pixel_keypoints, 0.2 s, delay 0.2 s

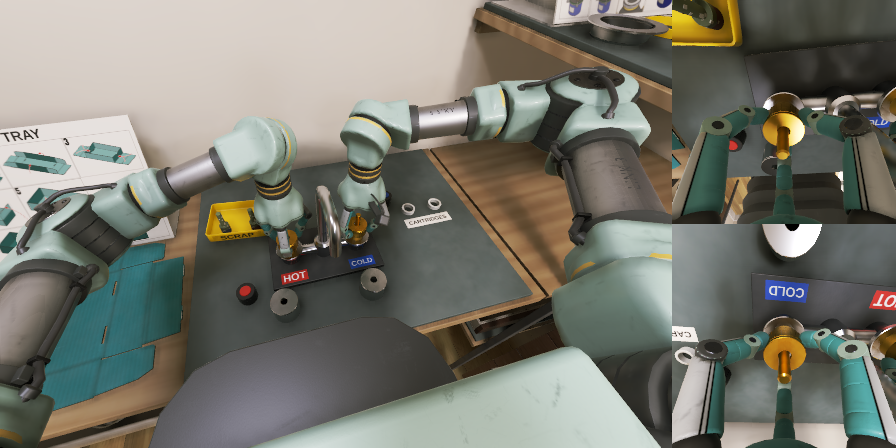R 48 3 601, -2 64 77, -98 -15 10, 38, tips 0 -27 145, 24 14 146, -23 14 145. L -107 33 576, 0 63 78, 78 -49 40, 38, tips 0 26 146, 23 -14 146, -24 -13 146. Base. Head -14 51. Camera 1446, 0 -63 -78

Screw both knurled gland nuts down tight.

R525441500530504498511498500t500529485i464479474m535478475 L441464497458515491441528505t500470484i464522474m536521475 B500500500 E501500
